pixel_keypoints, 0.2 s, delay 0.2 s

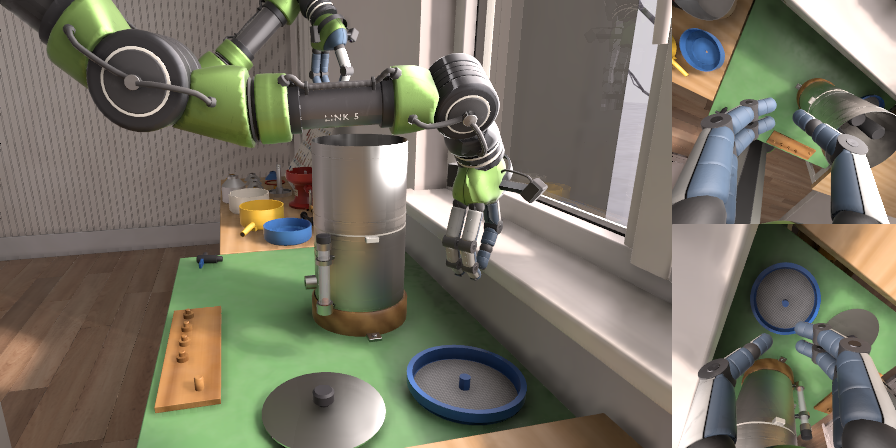R 190 53 676, 1 96 29, -68 22 -70, 24, tips 0 -21 145, 12 20 146, -12 20 147. L -5 -279 1045, 9 95 28, 64 16 -75, 18, tips 0 18 145, 12 -17 146, -12 -17 146. Base. Camera 452, -1 -96 -29

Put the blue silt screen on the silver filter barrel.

R640483524642597524626615521t500500500i500500500m500500500 L491251515504338512490338516t500500500i500500500m500500500 B500500500
